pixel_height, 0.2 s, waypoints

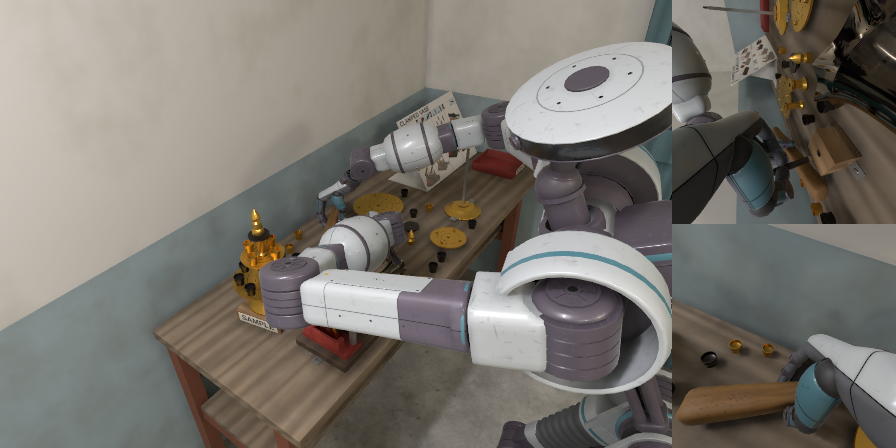R -80 926 1385, -5 96 -28, -80 13 59, 28, tips 3 35 150, 31 80 154, 7 88 156. L -20 867 1231, -77 53 35, -42 -1 -91, 0, tips 24 -44 134, 28 -66 136, 9 -56 79. Base. Camera 983, -4 56 83, 100 7 0

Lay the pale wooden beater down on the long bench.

R330223058500500500485t507520495i499489497m500489497 L348234114500501500501t502487495i503516488m500500500 B500500500
